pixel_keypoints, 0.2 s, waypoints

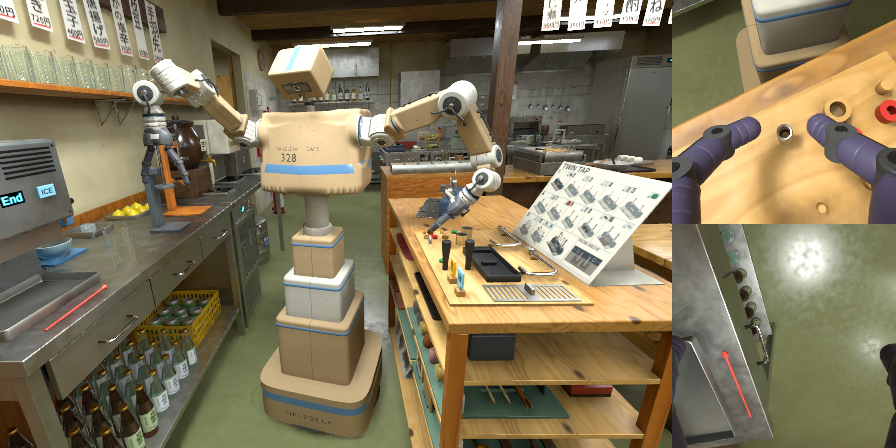R -502 -131 1004, 4 95 30, 96 5 -29, 126, tips 0 -74 146, 0 74 147. L 334 15 1178, -56 64 53, 47 -28 84, 30, tips 0 24 146, 0 -23 146. Base. Camera 1296, -4 -95 -30

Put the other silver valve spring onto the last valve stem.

R322370501310432501350433501 L620481507595512503593517510t500500500i500500501 B500500500
